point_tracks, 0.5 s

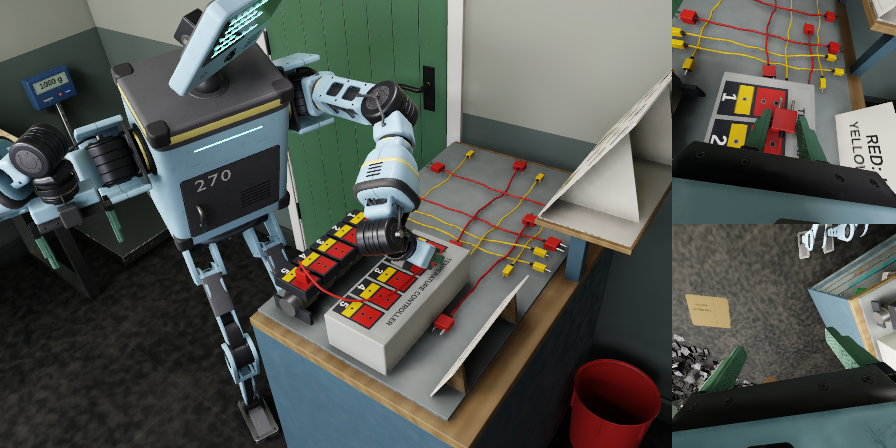R -464 44 1067, 11 79 60, 85 -39 36, 110. L 204 67 1233, 58 21 78, 70 36 -62, 35. Base. Camera 936, -11 -79 -60
0: (60.3, 193.6, 0.995)
1: (50.2, 261.1, 1.044)
2: (120.3, 232.6, 1.091)
10: (402.2, 244.1, 1.139)
11: (440.1, 259.2, 1.216)
12: (419.6, 249.0, 1.250)
base: (0.000, 0.000, 0.000)

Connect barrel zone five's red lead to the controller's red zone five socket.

0: (60.3, 193.6, 0.995)
1: (50.3, 261.1, 1.044)
2: (120.3, 232.7, 1.091)
10: (402.1, 234.4, 1.124)
11: (436.0, 250.7, 1.207)
12: (421.9, 243.7, 1.230)
